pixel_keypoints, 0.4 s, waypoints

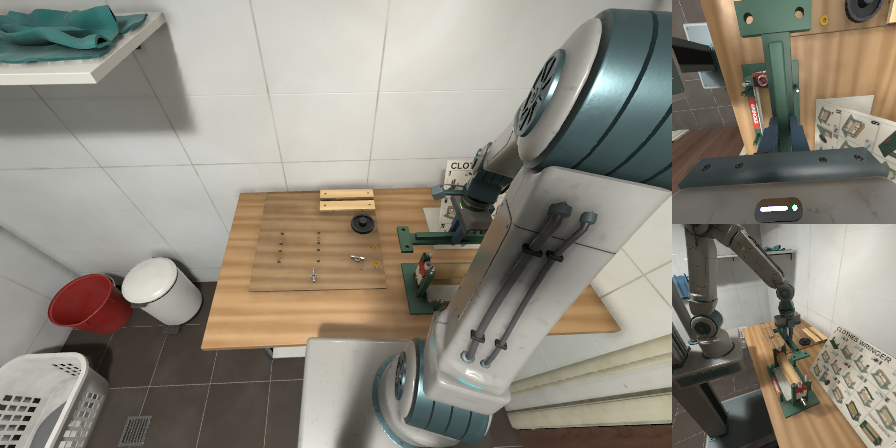R 303 26 682, 0 62 78, -2 -78 62, 16. Base. Camera 1567, 0 -62 -78

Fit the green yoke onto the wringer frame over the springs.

R671490483648540492645529478
